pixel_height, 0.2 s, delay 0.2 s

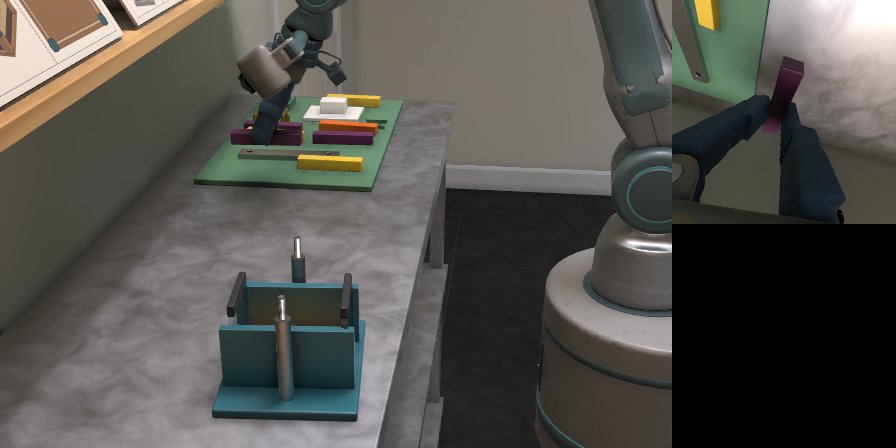R -124 460 1367, -41 91 7, -13 2 -99, 19. Base. Camera 574, -1 41 91, 100 2 0

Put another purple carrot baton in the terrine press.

R262140141499499498491
